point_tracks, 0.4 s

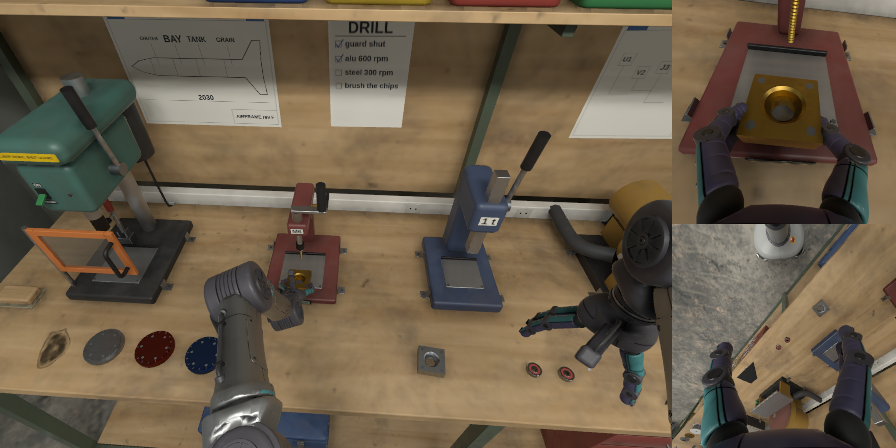R 247 138 361, 0 71 70, -66 -53 53, 83, tips 0 -50 96, 8 49 97, -8 49 97. L -99 159 922, 5 -20 98, 100 4 -4, 54, tips 0 31 96, 8 -34 97, -8 -34 97. Camera 813, 0 -71 -70
0: (648.5, 290.2, 0.277)
1: (631.1, 397.0, 0.334)
2: (527.3, 323.4, 0.388)
3: (0.000, -0.050, 0.096)
4: (0.008, 0.049, 0.097)
5: (-0.008, 0.049, 0.097)
10: (289.6, 303.0, 0.804)
11: (311.4, 284.3, 0.920)
12: (283.5, 283.0, 0.923)
13: (0.000, 0.031, 0.096)
14: (0.008, -0.034, 0.097)
15: (-0.008, -0.034, 0.097)

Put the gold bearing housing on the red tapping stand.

0: (648.9, 290.5, 0.276)
1: (631.4, 397.3, 0.333)
2: (527.6, 323.6, 0.388)
10: (293.3, 286.9, 0.844)
11: (311.2, 270.8, 0.961)
12: (289.7, 269.9, 0.963)
13: (0.000, -0.001, 0.086)
14: (0.008, -0.003, 0.091)
15: (-0.008, -0.007, 0.093)
